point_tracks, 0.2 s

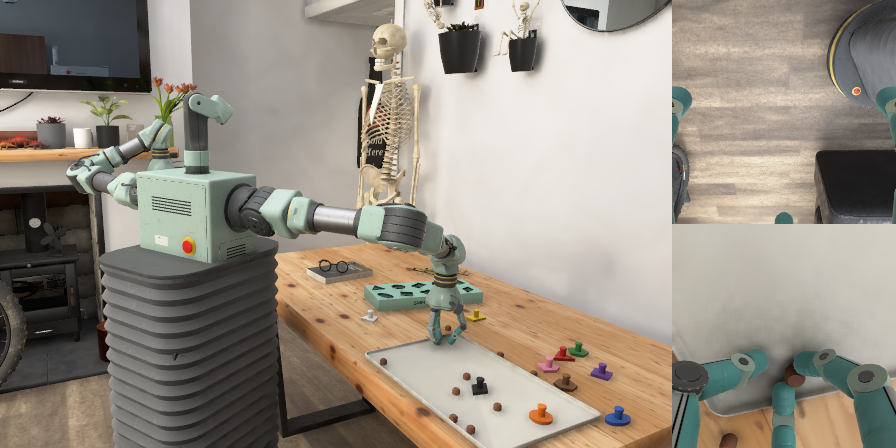R 282 304 1427, -1 98 21, -95 -8 31, 22, tips 0 -22 146, 16 9 147, -15 8 147. L -612 -82 1892, -2 98 21, 84 13 -53, 142, tips 0 82 147, 71 -41 147, -71 -41 147. Base. Camera 609, 2 -98 -21
0: (443.6, 294.2, 1.402)
1: (449.1, 338.2, 1.421)
2: (433.1, 335.9, 1.434)
3: (0.000, -0.022, 0.146)
4: (0.016, 0.009, 0.147)
5: (-0.015, 0.008, 0.147)
10: (160.2, 165.7, 1.868)
11: (177.5, 202.2, 1.849)
12: (146.9, 197.4, 1.936)
13: (0.000, 0.082, 0.147)
14: (0.071, -0.041, 0.147)
15: (-0.071, -0.041, 0.147)
base: (0.000, 0.000, 0.000)

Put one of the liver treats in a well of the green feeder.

0: (443.5, 292.0, 1.402)
1: (448.6, 336.0, 1.421)
2: (433.5, 333.9, 1.433)
3: (0.000, -0.023, 0.146)
4: (0.014, 0.008, 0.146)
5: (-0.014, 0.008, 0.147)
10: (160.2, 165.8, 1.867)
11: (177.5, 202.2, 1.849)
12: (146.9, 197.4, 1.935)
